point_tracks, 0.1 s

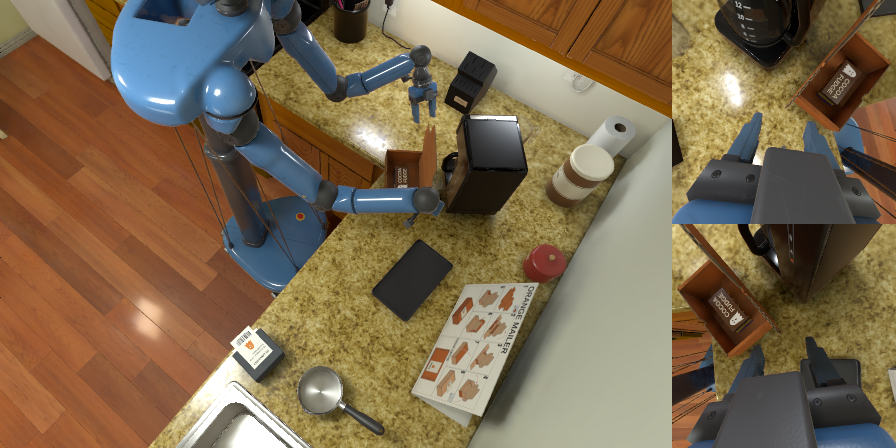R 313 -64 1459, 24 2 97, 83 51 -22, 59. L 334 -405 1627, 19 78 60, -89 39 -22, 60. Base. Camera 1458, 2 -44 -90
0: (426.5, 201.5, 1.343)
1: (417.4, 198.1, 1.468)
2: (438.1, 209.8, 1.451)
10: (421.4, 84.6, 1.555)
11: (414.4, 119.0, 1.618)
12: (432.5, 112.0, 1.636)
base: (0.000, 0.000, 0.000)

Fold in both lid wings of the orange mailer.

0: (427.6, 194.4, 1.361)
1: (418.7, 191.7, 1.487)
2: (439.1, 203.3, 1.469)
10: (424.6, 92.4, 1.547)
11: (417.2, 126.6, 1.611)
12: (435.4, 119.6, 1.628)
